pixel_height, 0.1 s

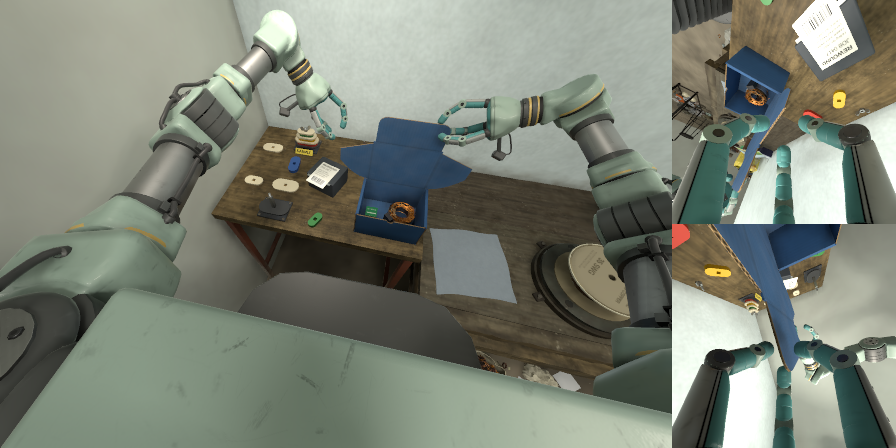R 280 360 512, -84 46 29, -54 -67 -51, 28, tips 0 -22 147, 19 11 147, -19 11 147. L -7 409 582, 48 87 -12, -61 43 67, 38, tips 0 28 147, 24 -14 146, -23 -14 147. Base. Camera 690, 0 85 53, 100 0 0

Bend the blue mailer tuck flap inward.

R444129329500500500492t500505500i495497500m505497500 L333128281t500500500i500499500m500500500 B500500500
